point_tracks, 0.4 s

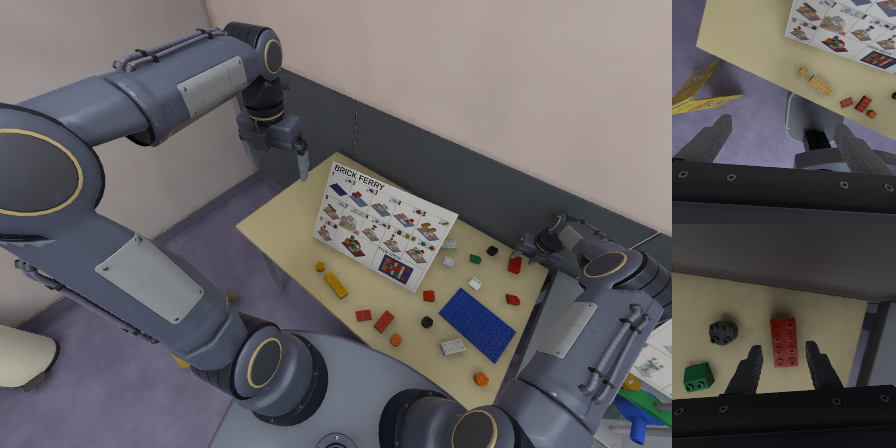R 632 115 867, 9 45 89, 88 38 -28, 46. L -125 -123 563, 0 59 80, 94 28 -21, 110. Base. Camera 828, 0 -59 -81
0: (544.4, 243.6, 0.760)
1: (511.4, 253.0, 0.876)
2: (532.6, 261.1, 0.858)
10: (266.4, 115.9, 0.466)
11: (305.2, 174.0, 0.549)
12: (252.5, 159.9, 0.576)
base: (0.000, 0.000, 0.000)

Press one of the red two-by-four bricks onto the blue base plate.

0: (543.4, 244.2, 0.763)
1: (510.7, 253.4, 0.879)
2: (531.8, 261.7, 0.861)
10: (266.4, 116.0, 0.466)
11: (305.2, 174.0, 0.549)
12: (252.5, 160.0, 0.576)
